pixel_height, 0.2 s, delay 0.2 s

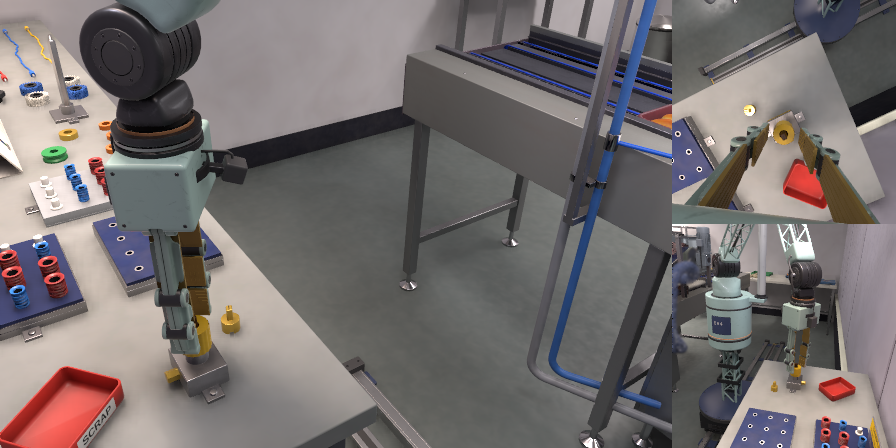R -178 503 570, 1 100 0, -2 0 -100, 60. Camera 601, 0 54 84, 100 -1 0

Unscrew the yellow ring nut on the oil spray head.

R190324086500500501500
